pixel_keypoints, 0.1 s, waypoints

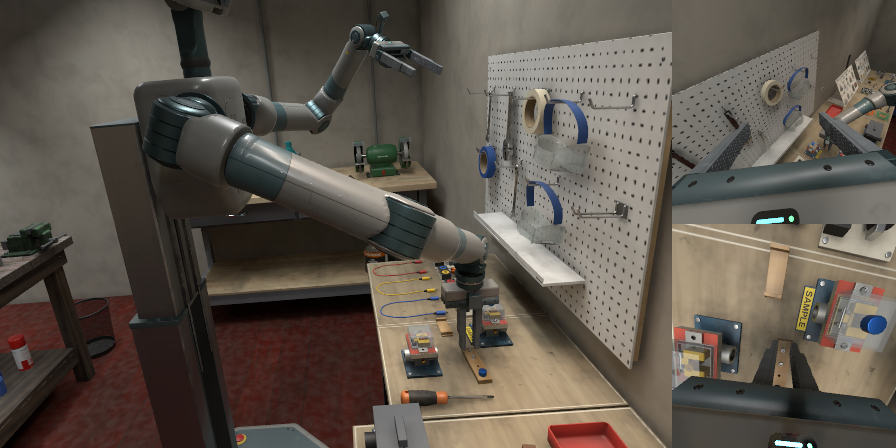R 338 303 1119, 9 94 32, 100 -9 1, 22. L 259 -445 1280, 67 58 -47, -70 28 -65, 128. Base. Camera 700, -9 -94 -32

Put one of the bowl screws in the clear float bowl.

R631616501627680501635679501 L558246500572273500601269500 B500500500
